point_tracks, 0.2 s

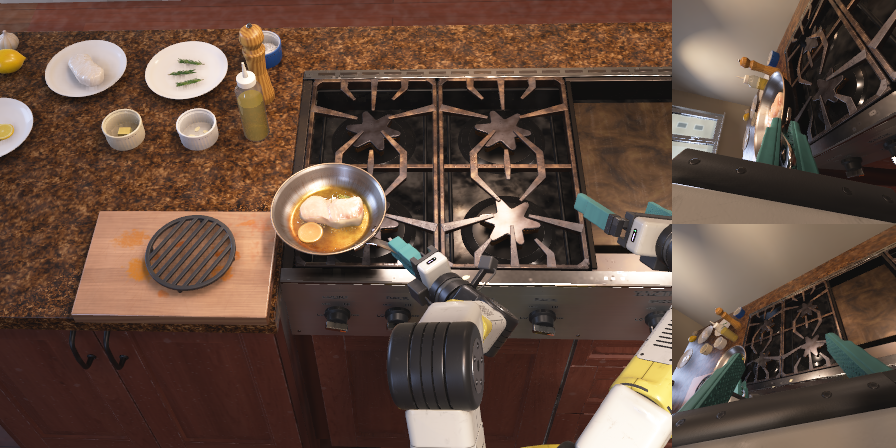R 419 -24 1290, -24 -35 91, 95 10 29, 110. L 112 44 1555, -47 -44 76, 31 73 61, 11. Camera 2348, -7 -60 -80
0: (664.7, 235.8, 1.181)
1: (579.3, 202.3, 1.271)
2: (654.8, 211.1, 1.308)
10: (435.4, 280.7, 1.464)
11: (400.1, 253.7, 1.564)
12: (395.4, 241.6, 1.546)

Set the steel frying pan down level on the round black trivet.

0: (664.8, 235.9, 1.181)
1: (579.4, 202.3, 1.271)
2: (654.9, 211.1, 1.308)
10: (410.9, 275.3, 1.479)
11: (369.7, 248.4, 1.569)
12: (366.5, 241.0, 1.556)
